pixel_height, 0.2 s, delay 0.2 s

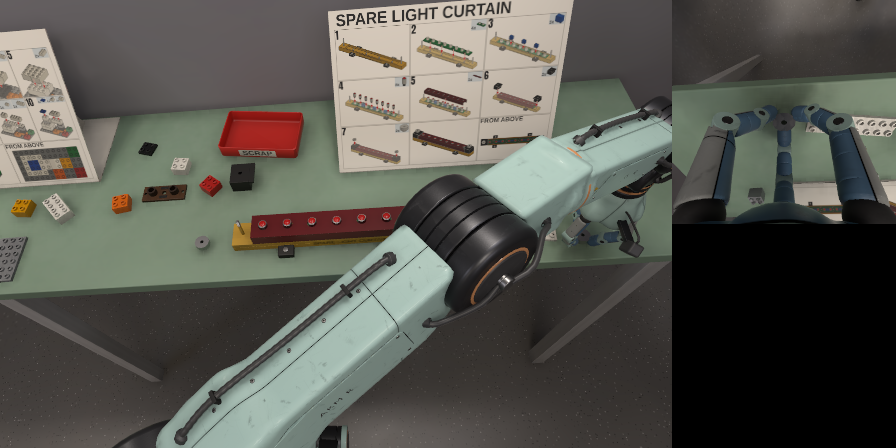R 381 693 388, 0 100 0, -85 0 53, 20, tips 0 -17 146, 15 10 146, -16 10 146. Base. Camera 722, -6 85 53, 100 7 0

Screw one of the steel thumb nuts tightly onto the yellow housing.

R594219078500500500485t500516492i480488488m520487488 B500500500
